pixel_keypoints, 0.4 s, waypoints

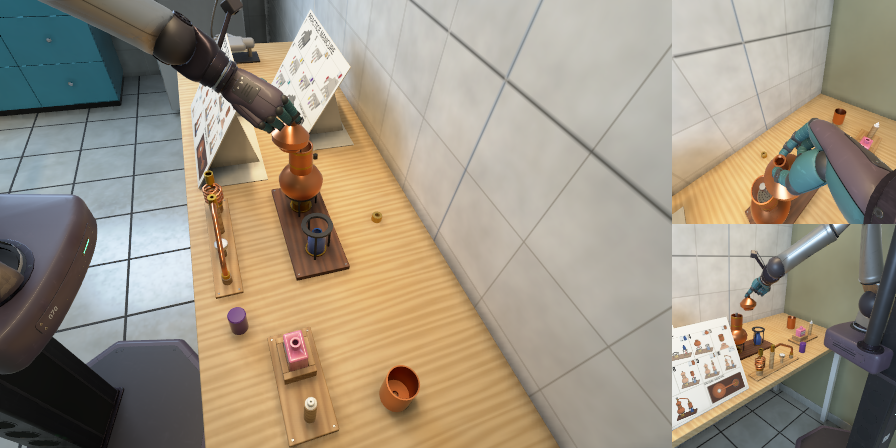R -90 -213 718, 38 15 91, 74 55 -40, 7, tips 15 32 124, 16 62 125, 7 45 63, -10 42 56, -22 41 51. Base. Camera 724, 8 -66 -75

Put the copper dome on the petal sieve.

R436275558462321547469327552t502517494i503484494m500500500r500500500l500500500
